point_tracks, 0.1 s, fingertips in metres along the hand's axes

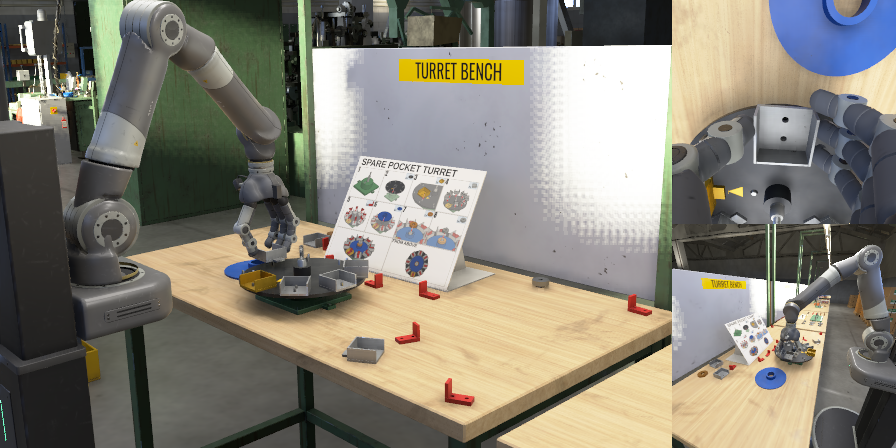R -169 48 1918, 4 97 23, 74 -18 65, 55, tips 0 -38 175, 30 32 177, 0 40 178, -30 39 178. Base. Camera 1450, -3 -97 -23
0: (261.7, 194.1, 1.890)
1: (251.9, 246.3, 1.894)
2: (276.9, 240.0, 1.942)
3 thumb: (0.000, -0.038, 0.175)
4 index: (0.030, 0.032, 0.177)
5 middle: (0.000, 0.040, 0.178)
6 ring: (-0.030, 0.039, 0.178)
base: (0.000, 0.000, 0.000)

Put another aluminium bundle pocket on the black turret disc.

0: (261.4, 194.6, 1.890)
1: (254.7, 246.2, 1.898)
2: (274.7, 241.1, 1.937)
3 thumb: (0.000, -0.028, 0.174)
5 middle: (0.000, 0.031, 0.177)
6 ring: (-0.030, 0.031, 0.177)
